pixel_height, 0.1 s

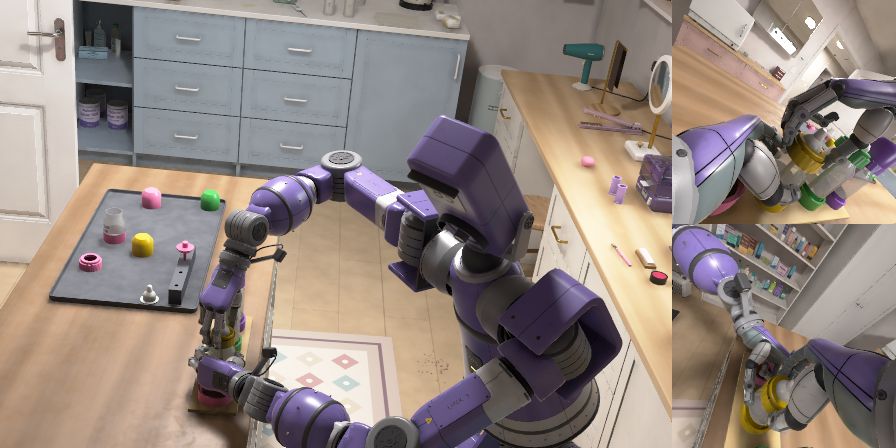R -127 1050 1507, 0 100 0, -42 0 -91, 51, tips 15 13 124, 24 79 126, 6 78 126, -10 40 66. L -126 1098 1502, 1 31 95, 100 0 -1, 49, tips 15 -15 124, 23 -79 125, 6 -79 125, -10 -42 56. Base. Camera 1155, 5 46 89, 99 -10 0

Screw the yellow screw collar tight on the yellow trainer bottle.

R221333105500510500498t500498500i500495500m500499499r500500499 L220354057500500500485t503464490i498519496m500518495r500500500 B500500500
